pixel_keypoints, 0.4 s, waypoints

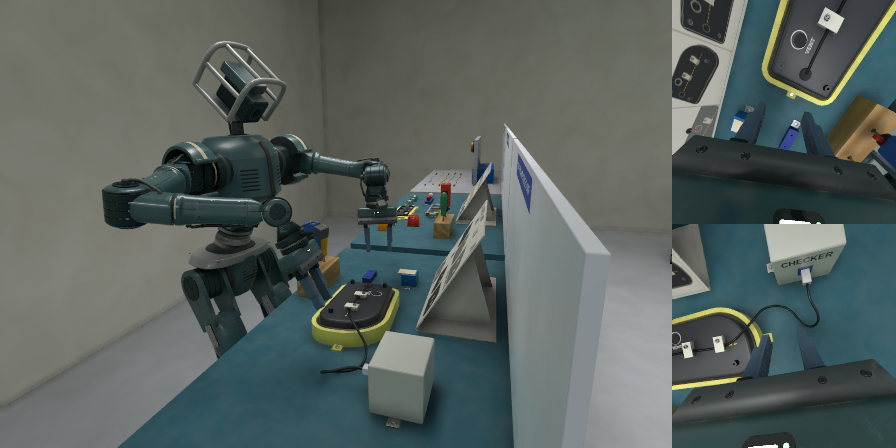R -29 160 866, 46 89 6, -34 24 -91, 36. L 127 69 1187, 6 99 15, -98 3 18, 50. Base. Camera 524, -4 -97 -25

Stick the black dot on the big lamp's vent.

R460536500 L540461529531521524554519528
